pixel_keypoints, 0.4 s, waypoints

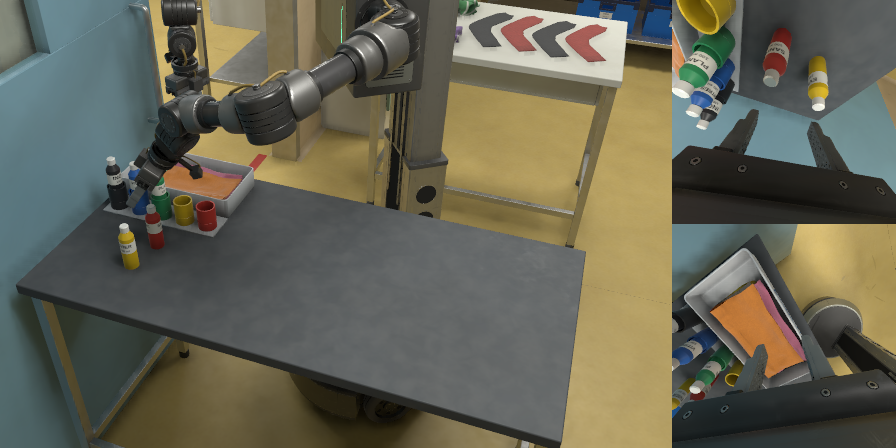R -393 -302 1938, -1 79 61, 62 -47 63, 46. L -462 -73 1671, -57 59 58, -17 60 -78, 66. Base. Camera 1142, 1 -80 -61

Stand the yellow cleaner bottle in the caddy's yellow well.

R350272500 L309426486283495488297462488 B500500500
